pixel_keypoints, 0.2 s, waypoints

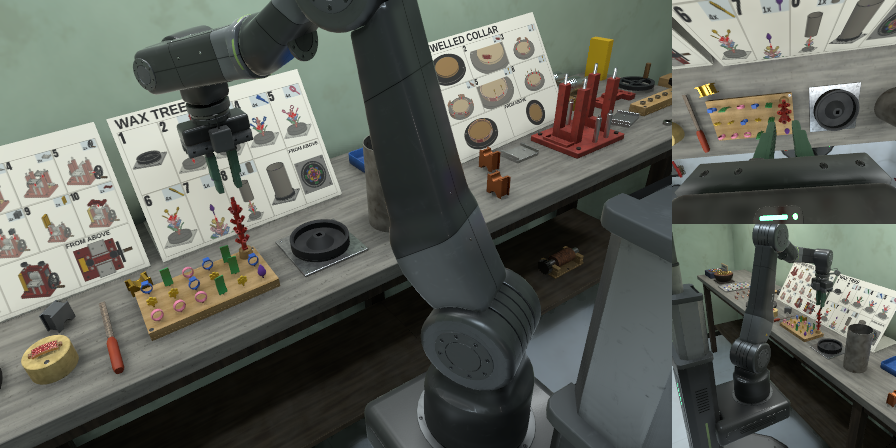R -191 -74 893, 11 83 55, 87 -34 35, 22. Base. Camera 584, -10 -83 -54

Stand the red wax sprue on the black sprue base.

R382371523386468521407457521 B500500500
